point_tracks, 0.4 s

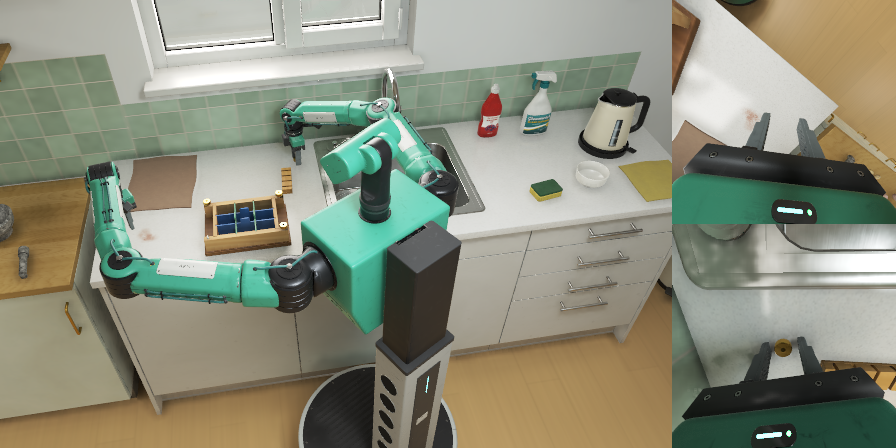R -150 -250 2260, 3 71 70, 33 65 -68, 40. L -648 15 1813, 2 72 69, -80 43 -42, 40. Base. Camera 1408, -2 -72 -70
0: (293.1, 131.3, 2.177)
1: (293.4, 152.8, 2.281)
2: (297.9, 161.9, 2.240)
10: (111.0, 198.3, 1.729)
11: (112.6, 232.1, 1.800)
12: (131.5, 223.6, 1.825)
base: (0.000, 0.000, 0.000)

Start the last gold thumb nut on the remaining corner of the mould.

0: (293.0, 131.2, 2.176)
1: (294.7, 155.7, 2.267)
2: (296.2, 158.7, 2.254)
10: (110.9, 198.3, 1.729)
11: (112.6, 232.1, 1.800)
12: (131.4, 223.6, 1.825)
